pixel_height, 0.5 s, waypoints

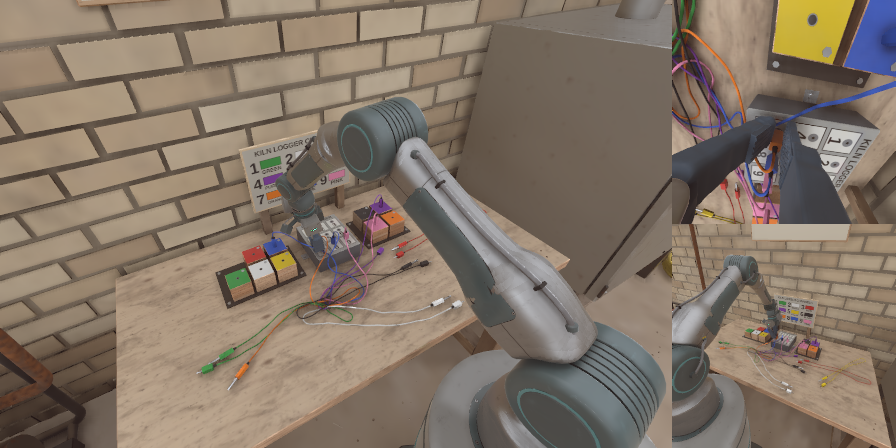R -80 682 721, 15 98 11, -38 -5 92, 13. Base. Camera 760, -2 64 77, 100 3 0

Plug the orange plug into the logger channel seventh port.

R316246068500500501488 B500500500
